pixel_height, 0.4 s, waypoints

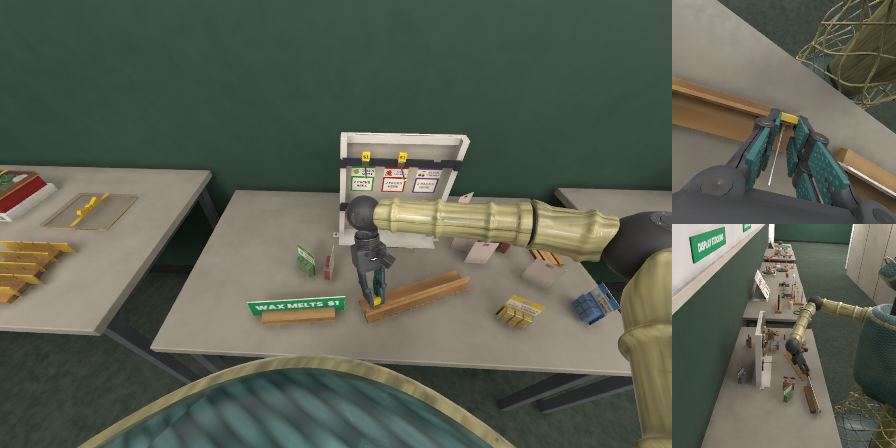R 102 615 348, 15 89 -44, -95 0 -32, 19. Base. Head 33 45. Camera 688, 0 71 71, 100 0 0

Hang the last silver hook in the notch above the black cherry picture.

R380276147500542500493 B500500500
